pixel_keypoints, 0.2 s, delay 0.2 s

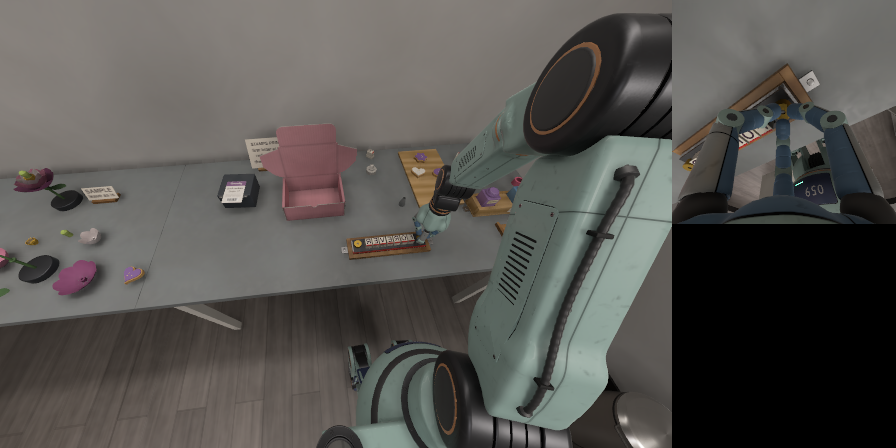R 286 37 744, 1 55 84, 51 72 -47, 10, tips 0 -12 145, 10 7 146, -13 6 146. Base. Head -6 57. Camera 700, 0 -54 -84

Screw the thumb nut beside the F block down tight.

R598484498579508501589521496t500492501i506502500m497503500 B500500500
